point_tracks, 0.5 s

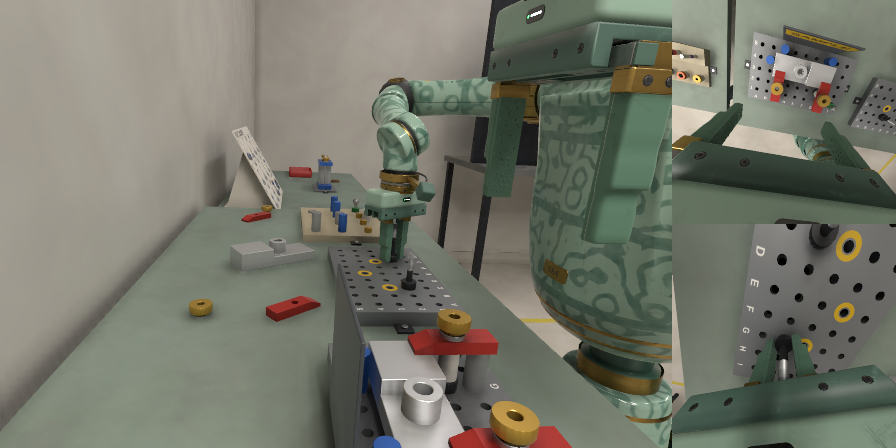R 104 54 782, -6 96 26, -81 11 -58, 23. L 134 -18 273, -5 96 26, -10 -26 96, 110. Base. Camera 269, 6 -97 -25
0: (396.9, 188.5, 0.751)
1: (399.1, 250.4, 0.795)
2: (382.3, 253.8, 0.770)
10: (577.9, -8.9, 0.242)
11: (494.5, 179.0, 0.336)
12: (614.2, 221.6, 0.211)
base: (0.000, 0.000, 0.000)

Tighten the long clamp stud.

0: (396.8, 188.8, 0.751)
1: (396.0, 253.4, 0.778)
2: (385.9, 251.3, 0.787)
10: (578.3, -8.9, 0.242)
11: (494.7, 179.2, 0.335)
12: (614.6, 222.1, 0.211)
